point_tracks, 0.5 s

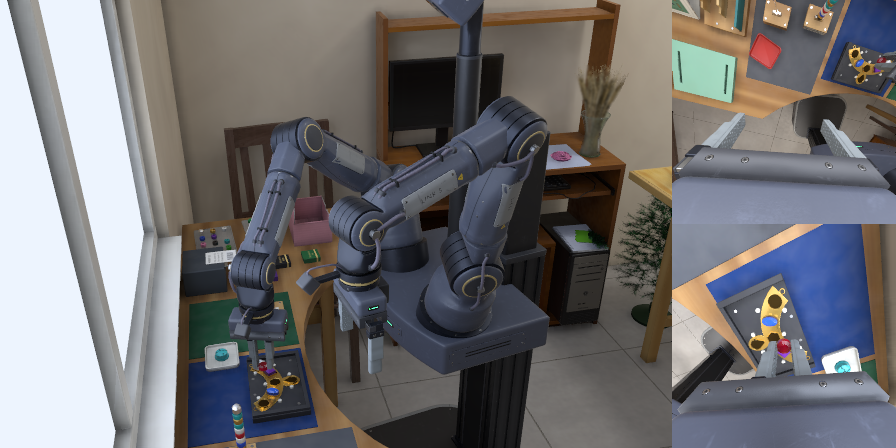R -151 285 1386, 3 88 48, -99 -3 12, 19. L 40 196 1098, 3 88 47, -36 -42 83, 110. Base. Camera 972, -3 -88 -47
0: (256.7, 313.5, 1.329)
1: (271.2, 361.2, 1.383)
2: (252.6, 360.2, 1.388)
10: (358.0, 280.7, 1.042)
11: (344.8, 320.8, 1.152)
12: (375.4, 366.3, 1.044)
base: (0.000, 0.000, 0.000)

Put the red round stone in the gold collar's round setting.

0: (257.6, 341.5, 1.290)
1: (267.5, 389.6, 1.344)
2: (257.7, 389.0, 1.347)
10: (358.0, 280.6, 1.042)
11: (344.7, 320.7, 1.152)
12: (375.4, 366.2, 1.044)
